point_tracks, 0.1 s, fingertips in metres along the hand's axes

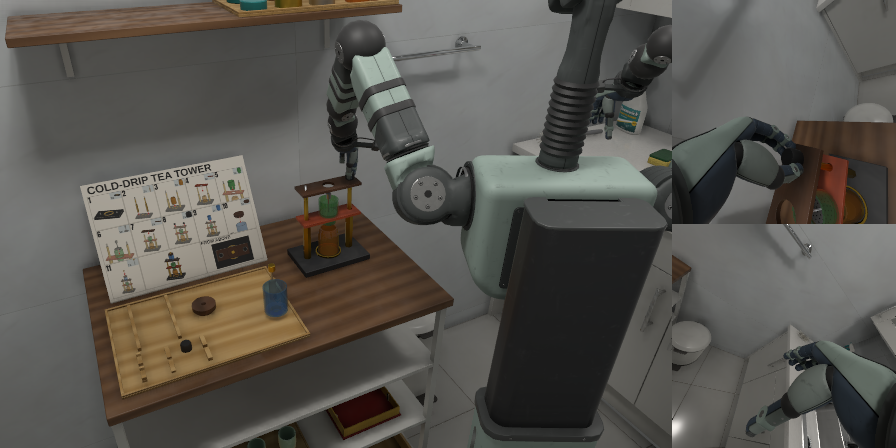R 610 -224 1243, 0 86 52, 1 -52 86, 81, tips 13 -10 103, 18 89 104, 3 90 105, -11 90 102. L 37 -134 1432, -3 86 51, -14 50 -86, 17, tips 12 -25 104, 21 -54 106, 5 -54 105, -8 -35 47. Base. Camera 879, 0 -85 -52
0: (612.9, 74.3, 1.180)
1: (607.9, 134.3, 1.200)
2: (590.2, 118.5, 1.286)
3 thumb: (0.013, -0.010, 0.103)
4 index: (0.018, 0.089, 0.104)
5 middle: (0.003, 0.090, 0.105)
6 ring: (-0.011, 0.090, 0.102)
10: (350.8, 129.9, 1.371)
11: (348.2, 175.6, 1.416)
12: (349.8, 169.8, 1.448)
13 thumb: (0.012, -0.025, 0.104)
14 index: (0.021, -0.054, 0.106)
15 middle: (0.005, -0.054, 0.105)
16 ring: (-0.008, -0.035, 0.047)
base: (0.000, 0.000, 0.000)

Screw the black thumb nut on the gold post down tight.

0: (613.0, 74.3, 1.180)
1: (608.0, 134.4, 1.200)
2: (590.3, 118.5, 1.286)
10: (350.9, 129.8, 1.372)
11: (346.4, 173.9, 1.425)
12: (351.1, 171.3, 1.440)
13 thumb: (0.014, -0.042, 0.098)
14 index: (0.018, -0.043, 0.101)
15 middle: (0.004, -0.045, 0.102)
